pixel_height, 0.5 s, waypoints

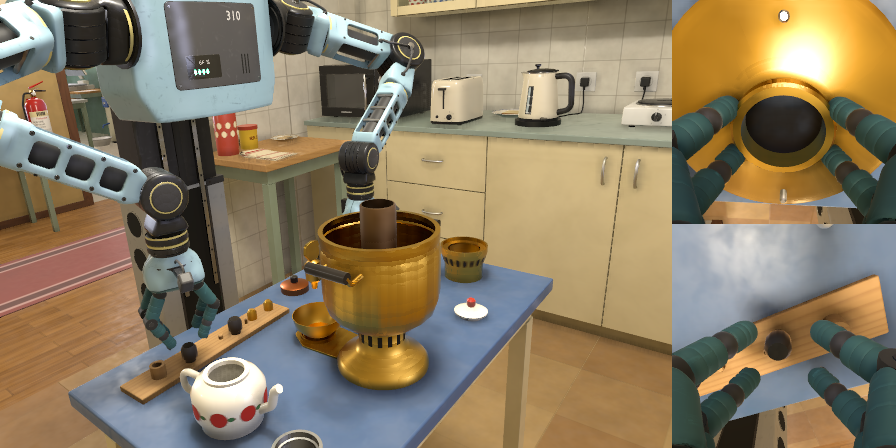R -260 400 698, 0 100 1, -86 0 -51, 33, tips 19 -24 131, 19 25 131, -19 25 131, -19 -25 131. L 35 443 1072, 0 100 1, -59 1 -81, 55, tips 19 35 130, 19 -36 131, -19 -35 131, -19 34 131. Base. Camera 476, -2 33 95, 100 6 0

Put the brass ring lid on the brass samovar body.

R182329076500500500501t500499501i500500501m500500500r500500500 L361215138499472500485t499473492i500540486m500539486r500463486 B500500500
